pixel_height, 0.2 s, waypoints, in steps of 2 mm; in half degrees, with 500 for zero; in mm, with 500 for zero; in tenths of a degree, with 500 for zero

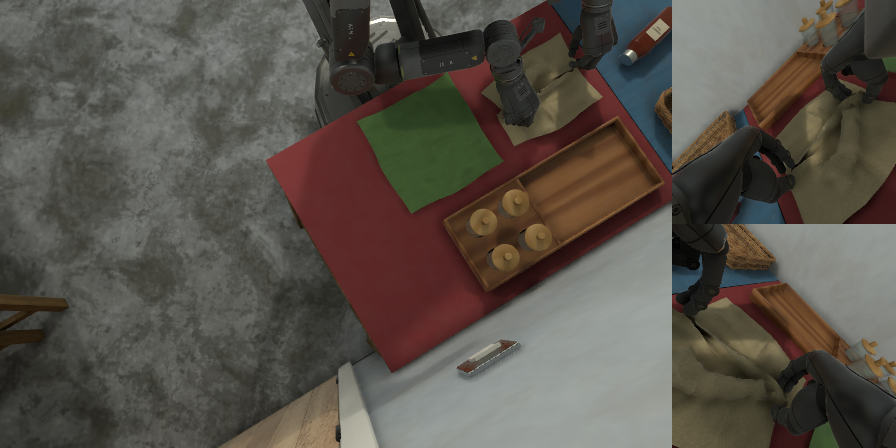R 410 1257 473, 0 100 1, 67 1 -74, 23, tips 15 28 124, 23 66 125, 6 66 125, -10 41 65, -22 39 58. L 549 1225 589, 0 100 1, -34 -1 94, 6, tips 15 -36 125, 24 -58 126, 6 -58 125, -10 -41 65, -22 -39 59. Base. Camera 2057, 0 99 16, 100 0 0

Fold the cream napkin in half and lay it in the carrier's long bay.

R512106406499499500500t500499500i500500500m500500500r500500502l500500500 L571053415500500500501t501500500i499501499m500500500r500500500l500500500 B500500500
